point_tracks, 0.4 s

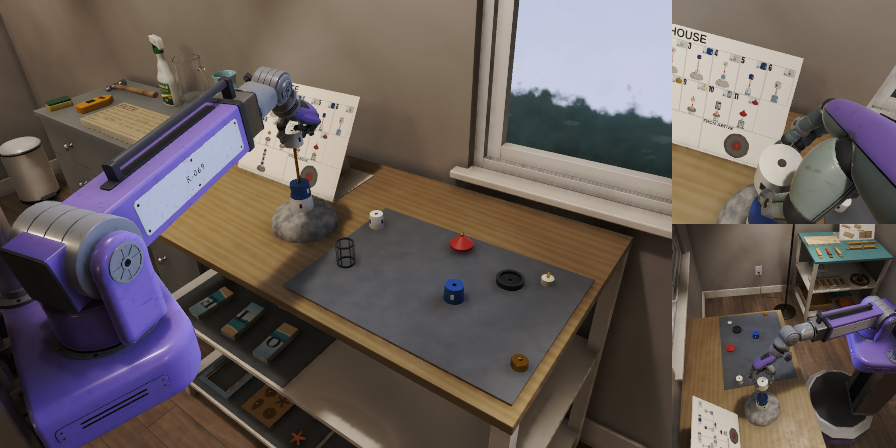R -104 -217 1283, -23 59 77, 73 -43 54, 40, tips 15 18 122, 24 72 123, 6 74 123, -8 29 65, -16 31 56. Camera 1565, -9 -84 -54
0: (301.0, 95.3, 1.190)
1: (282.5, 138.0, 1.267)
2: (301.7, 129.6, 1.300)
3: (0.015, 0.018, 0.122)
4: (0.024, 0.072, 0.123)
5: (0.006, 0.074, 0.123)
6: (-0.008, 0.029, 0.065)
7: (-0.016, 0.031, 0.056)

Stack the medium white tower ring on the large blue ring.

0: (304.7, 124.0, 1.228)
1: (288.9, 162.7, 1.309)
2: (302.9, 156.1, 1.333)
3: (0.016, 0.031, 0.119)
4: (0.023, 0.066, 0.122)
5: (0.006, 0.066, 0.121)
6: (-0.008, 0.029, 0.063)
7: (-0.016, 0.031, 0.058)
